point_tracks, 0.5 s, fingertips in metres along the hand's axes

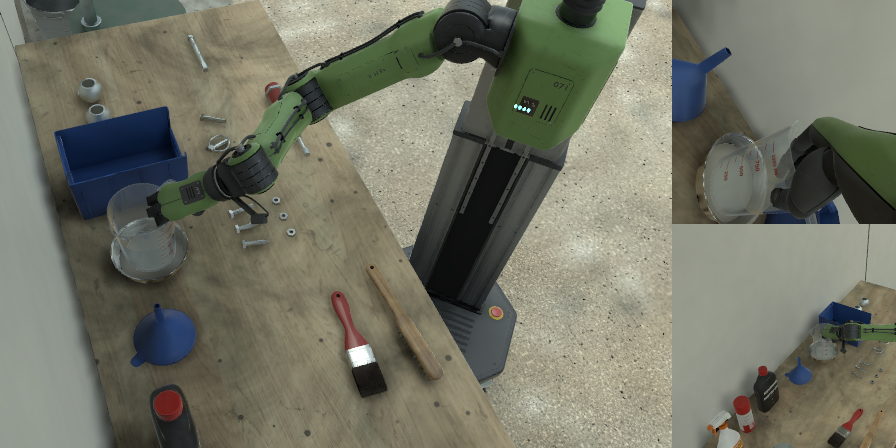R -307 -16 1245, -43 19 88, -85 25 -46, 11, tips 16 36 124, 21 63 125, 4 60 125, -13 62 122. Camera 1173, 10 -57 -81
0: (186.0, 200.6, 1.139)
1: (179.4, 212.8, 1.253)
2: (163.5, 216.7, 1.238)
3 thumb: (0.016, 0.036, 0.124)
4 index: (0.021, 0.063, 0.125)
5 middle: (0.004, 0.060, 0.125)
6 ring: (-0.013, 0.062, 0.122)

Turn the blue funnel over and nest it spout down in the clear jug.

0: (203.7, 201.0, 1.080)
1: (190.8, 208.1, 1.196)
2: (159.8, 223.1, 1.156)
3 thumb: (0.015, 0.016, 0.125)
4 index: (0.021, 0.078, 0.125)
5 middle: (0.004, 0.077, 0.126)
6 ring: (-0.013, 0.078, 0.122)
